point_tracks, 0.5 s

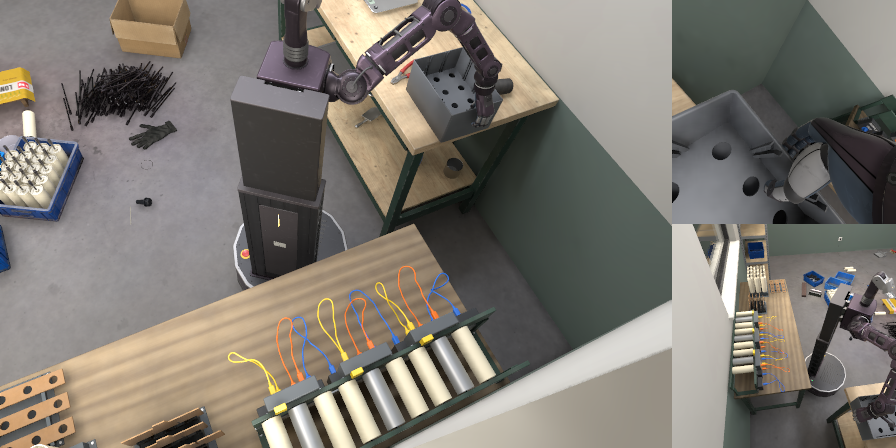R 476 -370 1655, -26 20 94, 49 87 -5, 35, tips 13 15 105, 17 63 105, 4 63 105, -11 64 102, -23 63 91. Base. Camera 2232, 8 -48 -87
0: (495.0, 98.7, 1.542)
1: (470.8, 107.2, 1.656)
2: (478.9, 121.3, 1.654)
3: (0.013, 0.015, 0.105)
4: (0.017, 0.063, 0.105)
5: (0.004, 0.063, 0.105)
6: (-0.011, 0.064, 0.102)
7: (-0.023, 0.063, 0.091)
base: (0.000, 0.000, 0.000)

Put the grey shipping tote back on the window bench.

0: (495.0, 98.7, 1.541)
1: (471.9, 109.1, 1.656)
2: (477.8, 119.4, 1.654)
3: (0.013, 0.023, 0.105)
4: (0.017, 0.053, 0.105)
5: (0.004, 0.056, 0.105)
6: (-0.011, 0.054, 0.102)
7: (-0.023, 0.053, 0.091)
